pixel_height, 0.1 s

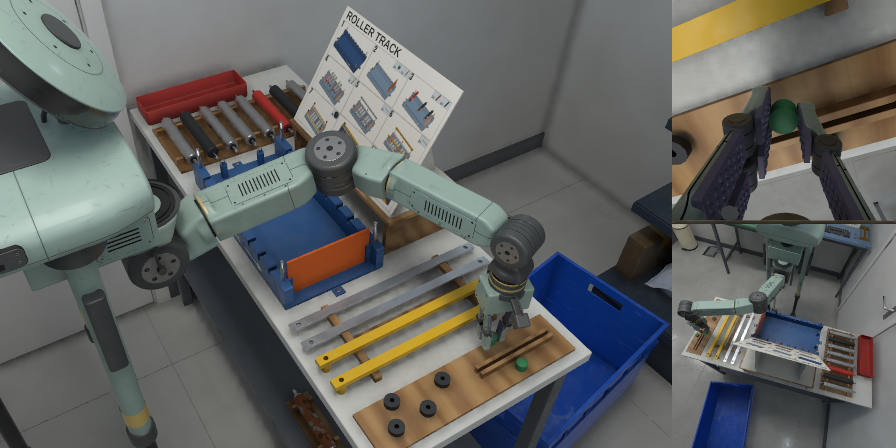R 307 1017 785, 0 100 0, 98 0 20, 20. Base. Camera 1076, 1 68 73, 100 -1 0

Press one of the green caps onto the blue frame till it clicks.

R480312098500500500490 B500500500
